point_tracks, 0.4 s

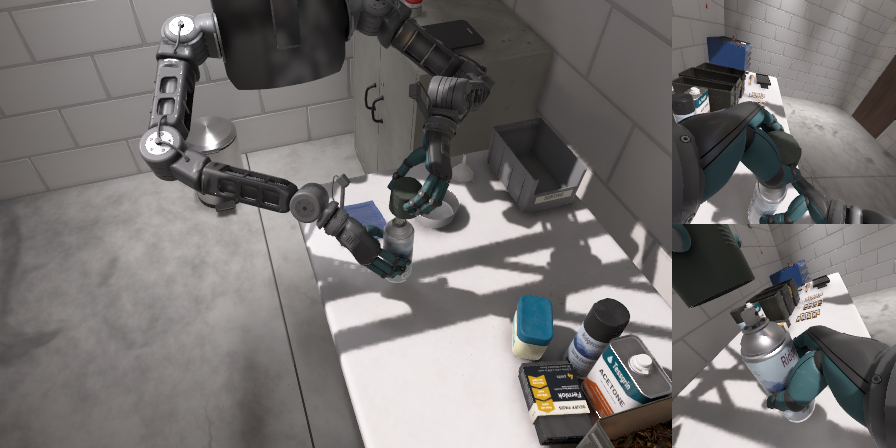R 137 59 1153, 81 21 54, 26 70 -66, 58, tips 16 11 125, 21 83 125, 3 84 125, -12 82 121. L 130 -57 1024, -65 70 30, -40 -65 65, 51, tips 17 -15 124, 20 -79 125, 4 -82 125, -12 -82 122. Base. Camera 1029, -4 -68 -73
0: (353.8, 239.0, 1.088)
1: (391.3, 237.0, 1.178)
2: (403.2, 263.0, 1.127)
3: (0.016, 0.011, 0.125)
4: (0.021, 0.083, 0.125)
5: (0.003, 0.084, 0.125)
6: (-0.012, 0.082, 0.121)
10: (445.3, 148.5, 0.988)
11: (393.0, 183.1, 1.047)
12: (410.4, 205.3, 1.001)
13: (0.017, -0.015, 0.124)
14: (0.020, -0.079, 0.125)
15: (0.004, -0.082, 0.125)
16: (-0.012, -0.082, 0.122)
base: (0.000, 0.000, 0.000)

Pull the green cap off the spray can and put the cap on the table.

0: (355.1, 246.4, 1.106)
1: (392.2, 247.3, 1.193)
2: (401.6, 268.2, 1.152)
3: (0.021, 0.072, 0.097)
4: (0.020, 0.046, 0.115)
5: (0.004, 0.064, 0.121)
6: (-0.012, 0.073, 0.120)
10: (482.5, 171.2, 1.014)
11: (429.7, 202.9, 1.071)
12: (442.7, 221.4, 1.035)
13: (0.020, -0.073, 0.096)
14: (0.020, -0.042, 0.113)
15: (0.004, -0.064, 0.121)
16: (-0.010, -0.072, 0.120)
